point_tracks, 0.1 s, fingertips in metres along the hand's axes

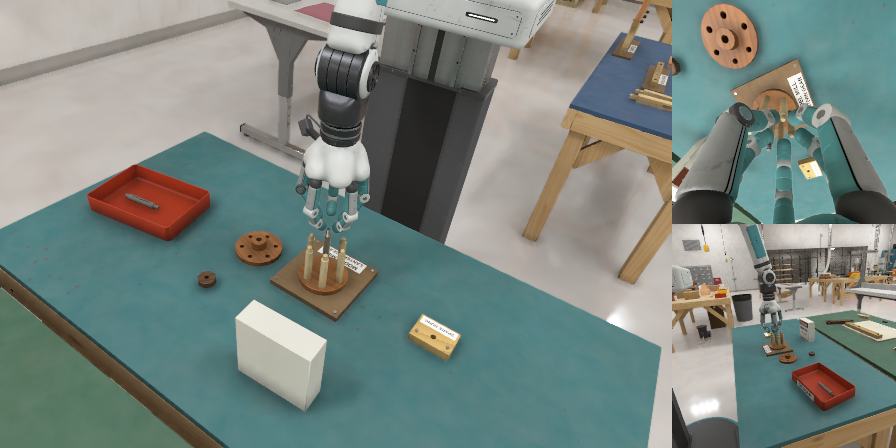R -9 -13 797, -10 77 63, 92 31 -23, 26, tips 0 -21 146, 20 -7 146, 12 17 147, -12 17 146, -20 -6 147. Camera 617, 10 -77 -63
0: (336.6, 153.4, 0.721)
1: (316.9, 211.1, 0.802)
2: (342.2, 219.5, 0.792)
3 thumb: (0.000, -0.021, 0.146)
4 index: (0.020, -0.007, 0.146)
5 middle: (0.012, 0.017, 0.147)
6 ring: (-0.012, 0.017, 0.146)
7 little: (-0.020, -0.006, 0.147)

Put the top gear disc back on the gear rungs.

0: (336.8, 148.6, 0.716)
1: (315.7, 206.8, 0.798)
2: (343.6, 215.9, 0.787)
3 thumb: (0.000, -0.025, 0.146)
4 index: (0.024, -0.008, 0.146)
5 middle: (0.014, 0.020, 0.147)
6 ring: (-0.014, 0.020, 0.146)
7 little: (-0.024, -0.007, 0.147)
